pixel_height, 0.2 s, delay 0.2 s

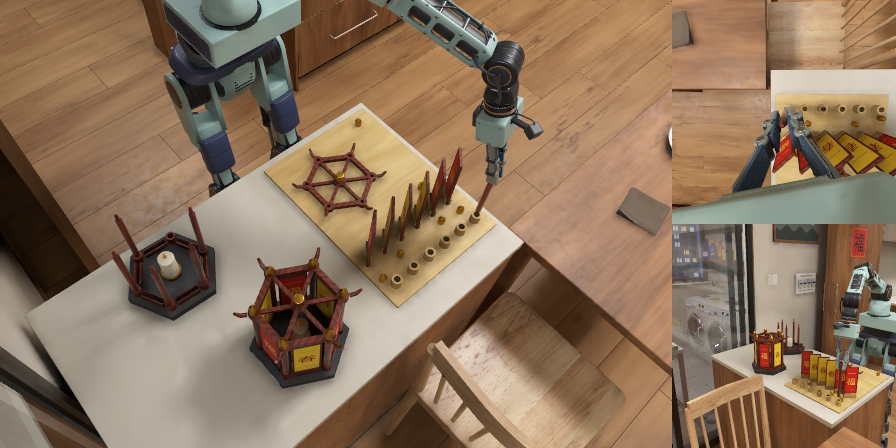R 394 984 747, 20 97 -14, -55 0 -83, 13. Base. Camera 1190, 4 85 52, 100 -4 0

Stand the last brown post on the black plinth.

R482158280500514500495 B500500500
